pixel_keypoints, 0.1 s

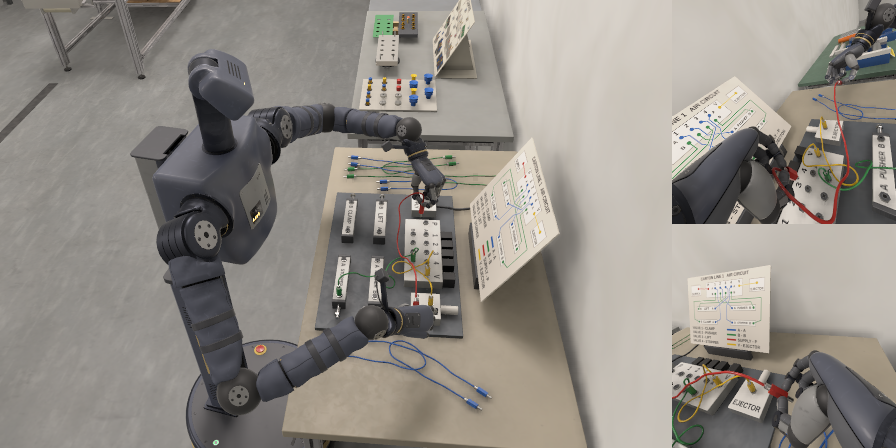R 199 216 1409, 9 8 99, 99 3 -10, 2, tips 18 34 106, 19 57 108, 7 45 63, -10 43 56, -22 42 51. L 249 -50 1627, -6 89 45, -63 -38 68, 0, tips 18 -37 105, 19 -56 107, 6 -45 63, -10 -43 56, -22 -41 51. Base. Camera 1250, -4 -75 -66

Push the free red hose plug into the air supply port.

R569619516570599513576601512t500509495i501492495m500500500r500500501l500500500 L594400522587454526591457527t501495497i501506497m500500500r500500500l501500500 B500500500
